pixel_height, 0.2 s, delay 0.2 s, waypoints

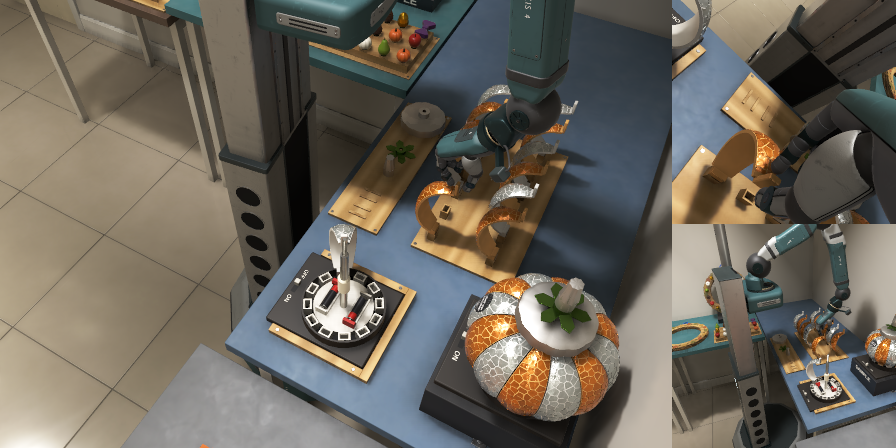R 219 797 704, 17 99 0, -81 14 57, 7, tips 15 31 124, 16 62 126, 7 43 74. Base. Camera 978, 0 79 61, 100 0 0

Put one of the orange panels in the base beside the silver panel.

R457183177500501501495t500505500i500494500m500500499
